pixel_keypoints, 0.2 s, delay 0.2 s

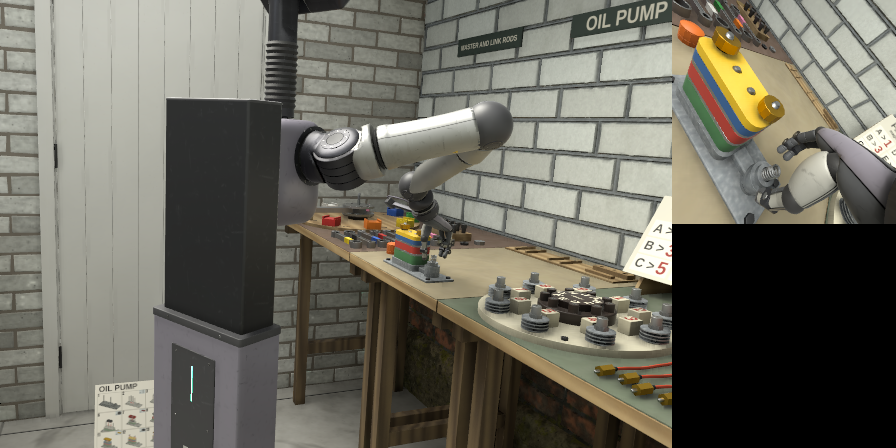R 245 76 1442, -5 98 20, 83 -7 55, 48, tips 13 9 104, 20 70 106, 6 70 105, -8 34 55. Base. Camera 1203, 6 -99 -16

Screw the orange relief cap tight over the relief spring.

R598430515582502513603499517t500500500i500500500m500500500r500500500
